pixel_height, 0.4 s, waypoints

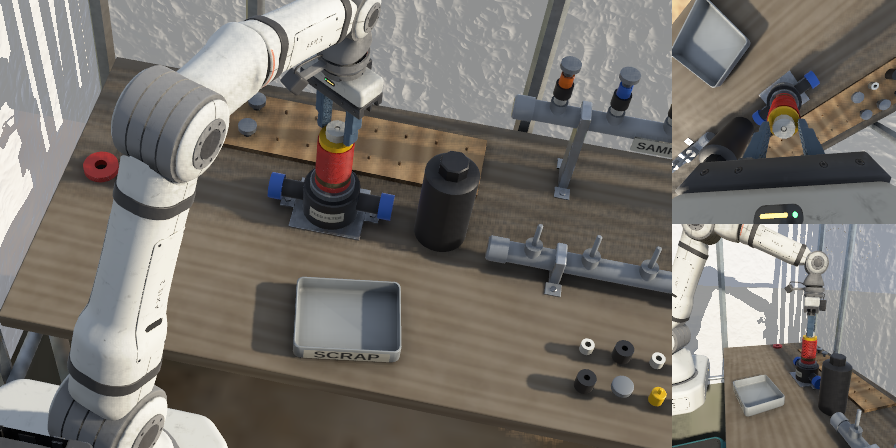R 73 1167 1080, 1 100 0, -73 1 68, 40. Camera 1354, 5 79 61, 100 -6 0

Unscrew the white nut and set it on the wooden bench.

R336126187499552499500
